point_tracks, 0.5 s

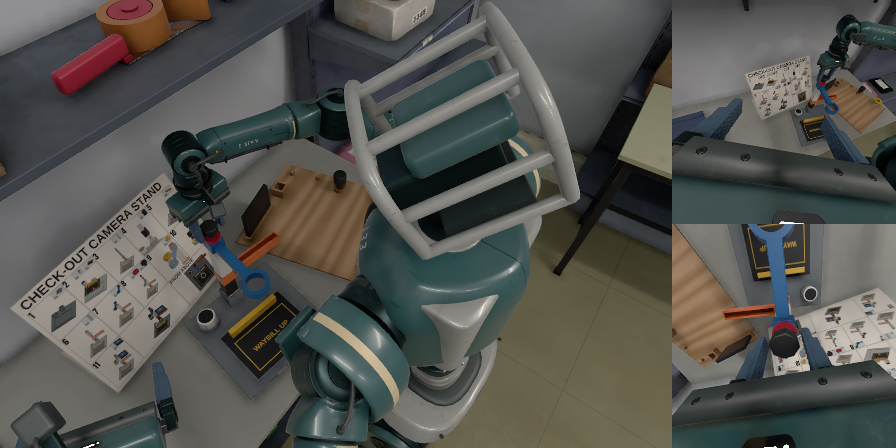R -262 9 941, -1 62 78, -61 62 -50, 47. L -256 186 496, -42 -28 87, 90 -24 36, 110. Base. Camera 1039, -1 -62 -78
0: (195.2, 187.7, 0.847)
1: (220.5, 217.6, 0.957)
2: (196.3, 237.6, 0.924)
10: (96.4, 477.8, 0.392)
11: (162.3, 372.5, 0.519)
12: (32.5, 417.2, 0.473)
base: (0.000, 0.000, 0.000)

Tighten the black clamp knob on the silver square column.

0: (195.0, 187.9, 0.847)
1: (215.7, 220.5, 0.952)
2: (201.1, 234.9, 0.929)
10: (96.3, 477.9, 0.392)
11: (162.2, 372.6, 0.519)
12: (32.4, 417.3, 0.473)
